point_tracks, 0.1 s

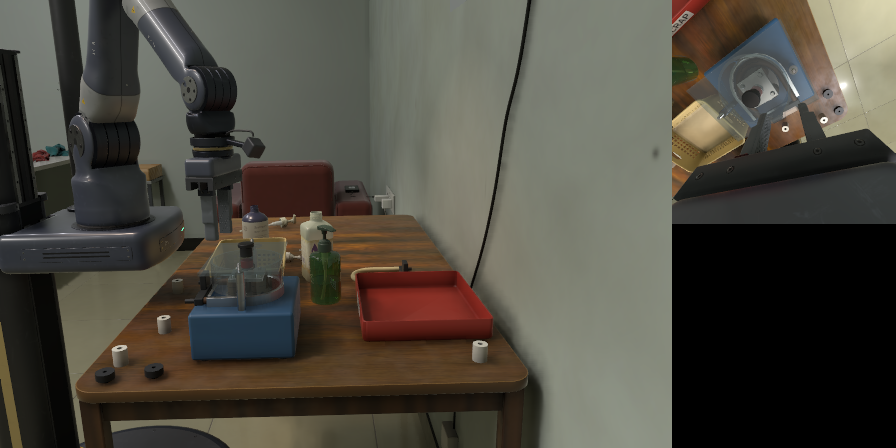R -193 9 875, 2 98 22, -23 22 -95, 42. Base. Camera 414, -2 -97 -23
0: (212.8, 155.4, 0.849)
1: (226.0, 224.2, 0.904)
2: (209.4, 232.7, 0.846)
base: (0.000, 0.000, 0.000)

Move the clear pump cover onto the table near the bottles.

0: (235.2, 156.3, 0.879)
1: (247.0, 222.5, 0.936)
2: (232.3, 231.0, 0.878)
